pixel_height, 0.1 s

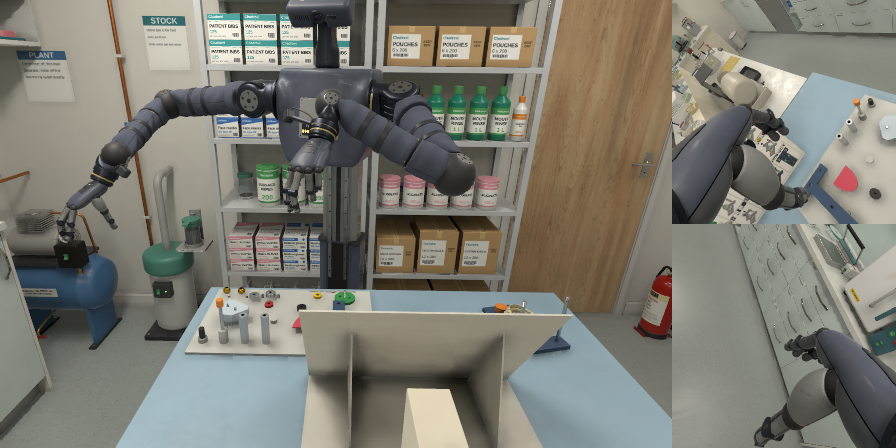R -676 430 1024, 0 100 0, -70 0 -71, 96, tips 15 -12 123, 21 106 124, 4 106 125, -13 107 122, -28 104 102. L -69 276 840, 0 100 0, 44 0 90, 69, tips 15 -5 125, 23 -89 125, 6 -89 126, -10 -40 66, -21 -39 59. Base. Camera 615, 0 37 93, 100 -1 0

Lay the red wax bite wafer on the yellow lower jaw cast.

Rt500500500 L303204329499495501507t500504500i500496500m500496500r500500500l500500500 B500500500
